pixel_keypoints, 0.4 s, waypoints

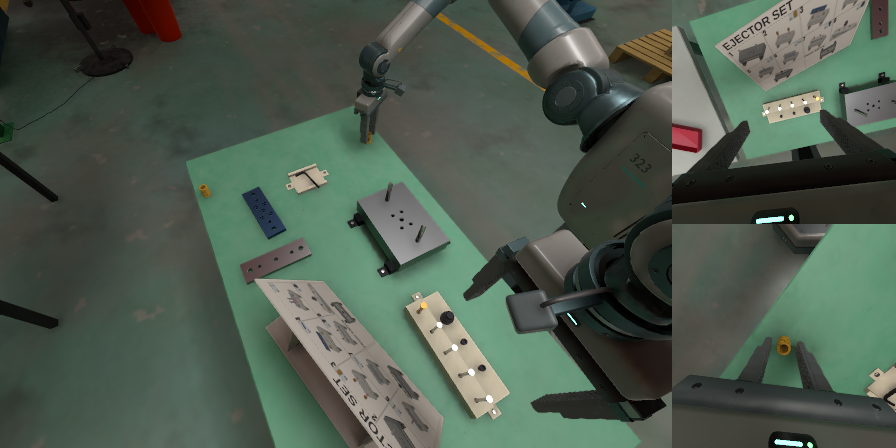R 111 -308 1034, 1 54 84, -55 71 -44, 45. L 215 148 375, 1 54 84, -35 -79 51, 128. Base. Camera 741, -1 -54 -84

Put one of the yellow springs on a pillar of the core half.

R534322501532363494529370509 L730635499635596500711771500
